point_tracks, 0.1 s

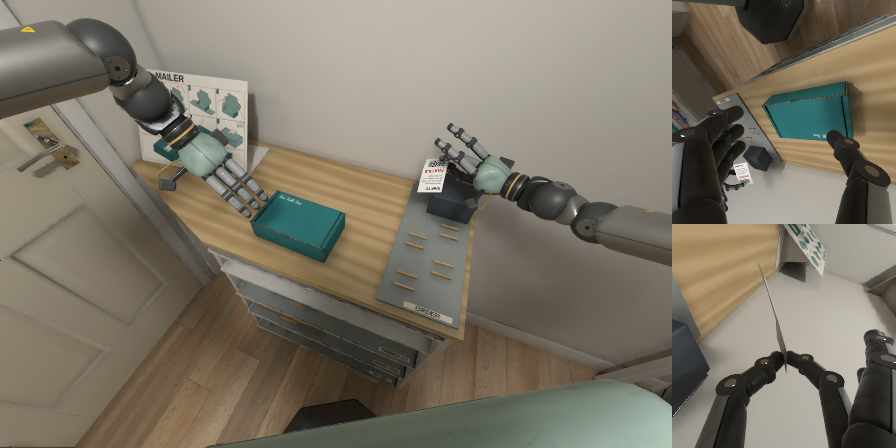R 274 -155 665, -66 -47 58, -38 -46 -81, 0, tips 0 -8 145, 23 91 138, 0 6 147, -23 91 138. L -194 -59 570, 49 62 61, -55 -32 77, 96, tips 0 60 146, 23 -54 147, 0 -54 147, -23 -54 147. Base. Head -8 50. Camera 608, 0 -64 -77
0: (493.9, 178.7, 0.595)
1: (445.4, 163.1, 0.673)
2: (445.1, 157.9, 0.657)
3: (0.000, -0.008, 0.145)
4: (0.023, 0.091, 0.138)
5: (0.000, 0.006, 0.147)
6: (-0.023, 0.091, 0.138)
10: (198.8, 150.9, 0.497)
11: (236.8, 189.2, 0.615)
12: (252.4, 202.3, 0.525)
13: (0.000, 0.060, 0.146)
14: (0.023, -0.054, 0.147)
15: (0.000, -0.054, 0.147)
16: (-0.023, -0.054, 0.147)
base: (0.000, 0.000, 0.000)
head: (-0.141, 0.871)

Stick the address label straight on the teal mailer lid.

0: (477.4, 182.1, 0.591)
1: (430.1, 165.3, 0.666)
2: (430.1, 159.6, 0.650)
3: (0.000, -0.004, 0.143)
5: (0.000, 0.000, 0.145)
10: (196.1, 149.4, 0.510)
11: (237.7, 190.2, 0.615)
12: (250.7, 194.7, 0.533)
13: (0.000, 0.053, 0.145)
14: (0.023, -0.043, 0.147)
15: (0.000, -0.043, 0.147)
16: (-0.023, -0.043, 0.147)
head: (-0.140, 0.871)
